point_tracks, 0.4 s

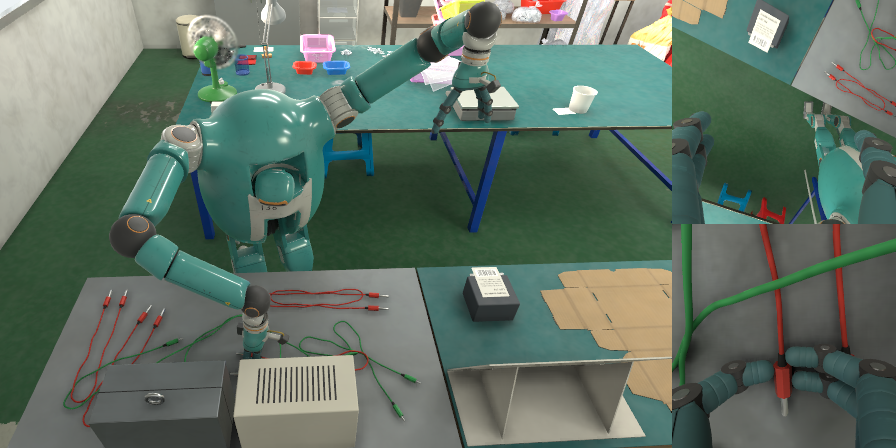R -208 353 1199, -10 75 65, -16 63 -76, 11, tips 0 -17 129, 12 9 130, -12 14 130. L 305 -250 1115, -2 76 65, -89 28 -35, 126, tips 0 75 145, 12 -74 147, -12 -74 147. Base. Camera 1052, 2 -76 -65
0: (254.9, 330.2, 1.121)
1: (257.2, 352.6, 1.211)
2: (253.7, 362.8, 1.187)
3: (0.000, -0.017, 0.129)
4: (0.012, 0.009, 0.130)
5: (-0.012, 0.014, 0.130)
10: (470.7, 72.1, 1.037)
11: (435.7, 126.2, 1.089)
12: (483.7, 114.3, 1.140)
13: (0.000, 0.075, 0.145)
14: (0.012, -0.074, 0.147)
15: (-0.012, -0.074, 0.147)
base: (0.000, 0.000, 0.000)

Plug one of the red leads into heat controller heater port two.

0: (255.0, 330.8, 1.122)
1: (256.6, 354.8, 1.208)
2: (254.4, 361.4, 1.193)
3: (0.000, 0.010, 0.110)
4: (0.012, -0.010, 0.116)
5: (-0.012, -0.008, 0.117)
10: (470.7, 72.1, 1.036)
11: (435.8, 126.2, 1.089)
12: (483.7, 114.3, 1.140)
